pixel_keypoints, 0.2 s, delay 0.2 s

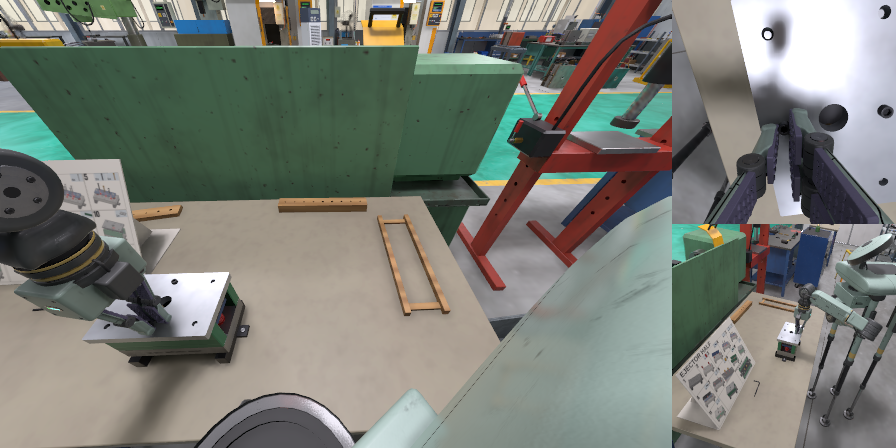R -295 151 351, 0 74 67, 14 -67 73, 8. Base. Camera 503, 0 -74 -67

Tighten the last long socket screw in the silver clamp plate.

R251581489299652509318642474 B500500500
